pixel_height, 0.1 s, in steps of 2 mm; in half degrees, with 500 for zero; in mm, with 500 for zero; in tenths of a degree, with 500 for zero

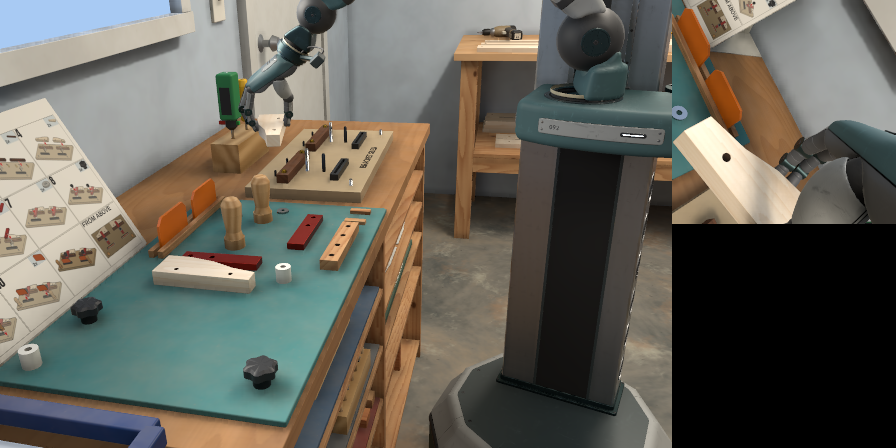R -146 325 1312, 3 98 18, -100 5 -8, 47, tips 15 15 124, 24 76 126, 7 78 125. Base. Camera 1284, -1 39 92, 100 3 0

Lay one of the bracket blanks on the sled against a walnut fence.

R263125475500500498485t502528494i499487497m500486496 B502500438
